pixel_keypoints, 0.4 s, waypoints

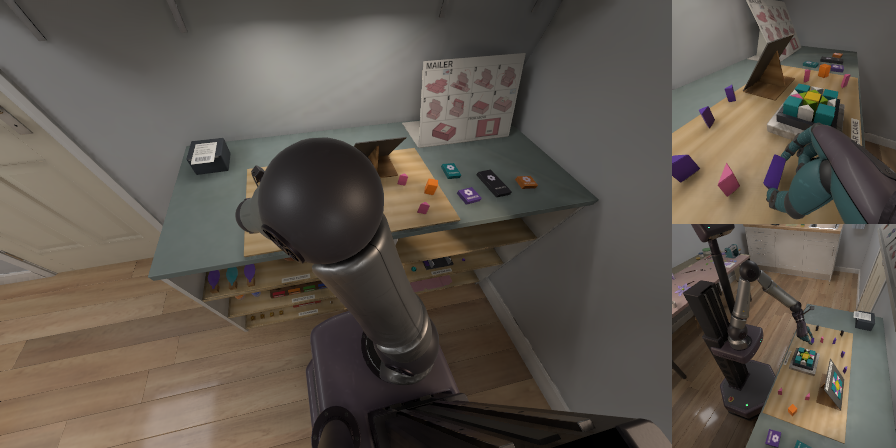R -109 -52 720, -18 4 98, 95 -24 18, 26, tips 15 19 125, 15 74 126, 6 45 65, -10 42 57, -22 41 52. Base. Head -12 54. Camera 1418, 0 -58 -81

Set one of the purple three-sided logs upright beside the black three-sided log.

R467479501460476500469473496t501507499i501492499m500500500r500500500l501499500 B500500500
